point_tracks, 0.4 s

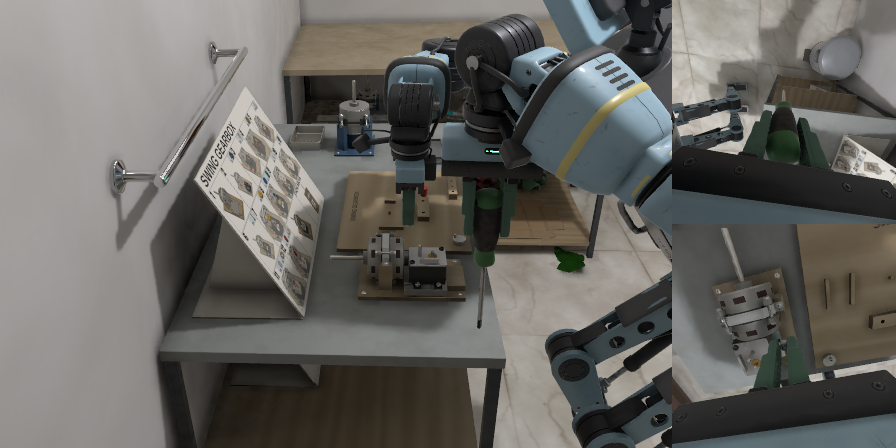R 129 -15 1213, 3 86 51, 7 -51 86, 9. L 181 0 816, 5 86 51, -98 -5 17, 31. Base. Camera 721, -3 -86 -51
0: (408.8, 153.3, 1.151)
1: (407.3, 218.8, 1.200)
2: (407.1, 210.6, 1.225)
10: (492.7, 130.2, 0.755)
11: (464.1, 222.2, 0.820)
12: (507.6, 224.2, 0.811)
base: (0.000, 0.000, 0.000)

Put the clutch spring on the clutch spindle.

0: (420.6, 165.4, 1.098)
1: (418.5, 233.1, 1.148)
2: (418.0, 224.9, 1.171)
10: (492.9, 130.1, 0.755)
11: (477.4, 222.7, 0.817)
12: (494.4, 223.5, 0.814)
